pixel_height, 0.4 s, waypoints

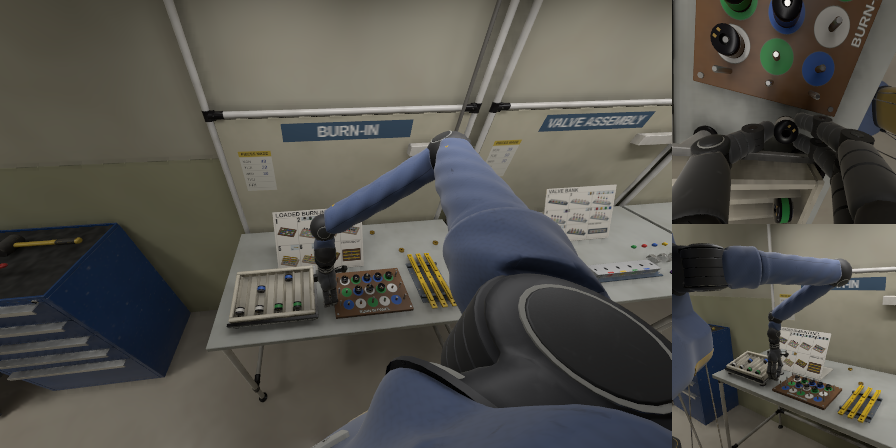R -37 834 527, 1 100 -1, 31 -1 -95, 24, tips 0 -23 176, 15 22 178, -15 23 178. Base. Camera 891, 0 64 77, 100 0 0

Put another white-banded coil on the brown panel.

R346285097500493501485t500509497i500494498m500492498 B500500500
